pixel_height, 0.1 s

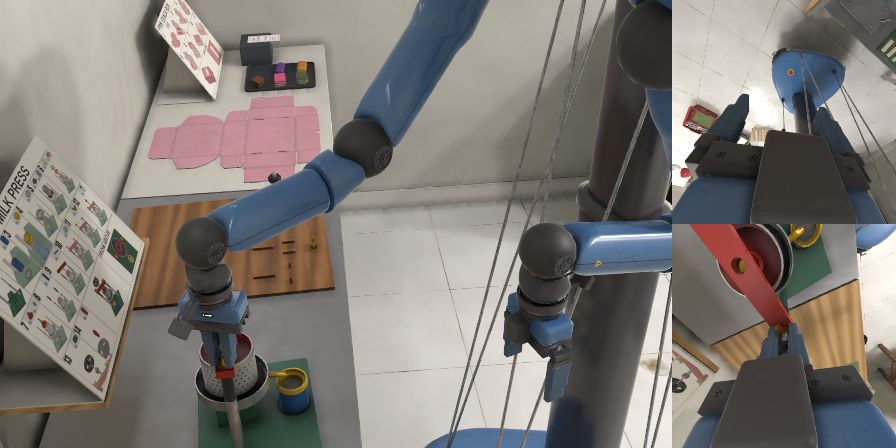R -227 878 921, 0 100 0, 98 0 -21, 16. L 252 870 859, 0 100 0, -39 0 92, 94. Base. Camera 1115, -3 57 82, 100 5 0

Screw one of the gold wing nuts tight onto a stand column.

R222354239500502500510 L532368245 B500500500
